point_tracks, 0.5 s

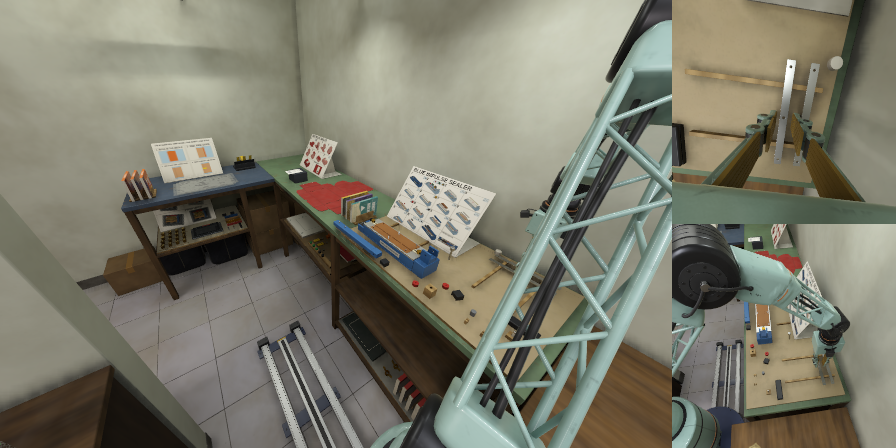R 705 165 845, 0 85 53, 85 -28 45, 30. Base. Camera 648, 0 -85 -53
0: (538.4, 241.3, 0.782)
1: (519.9, 269.6, 0.834)
2: (526.1, 264.7, 0.856)
base: (0.000, 0.000, 0.000)

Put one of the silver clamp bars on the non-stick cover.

0: (536.9, 243.1, 0.786)
1: (518.8, 271.2, 0.838)
2: (525.1, 266.2, 0.861)
